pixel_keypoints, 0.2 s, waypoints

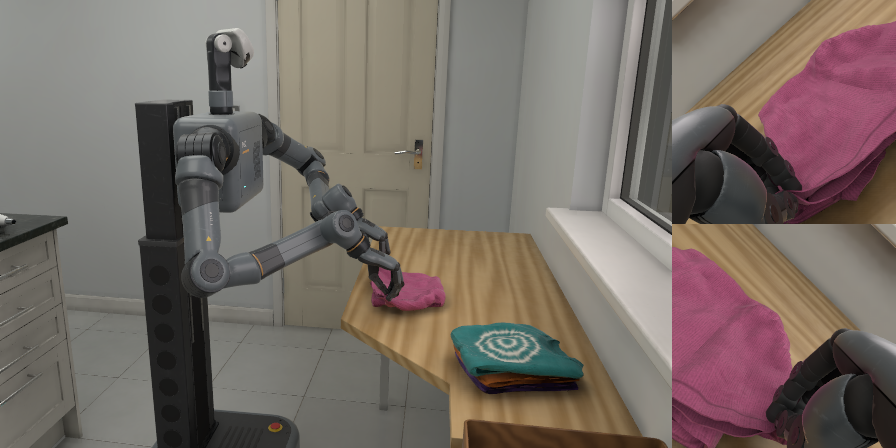R 128 179 1489, 9 96 26, 100 -9 0, 0, tips 16 51 118, 24 55 124, 6 58 124, -13 52 121. L 116 115 1718, 7 97 23, -96 0 28, 0, tips 17 -45 120, 24 -57 124, 6 -56 124, -13 -51 121. Base. Camera 614, 0 -97 -26

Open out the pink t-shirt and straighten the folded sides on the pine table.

R545534500544600500552599500t505521487i498481491m500488495r500500500 L535497500534554500541555500t505472484i498523489m500512494r500500500
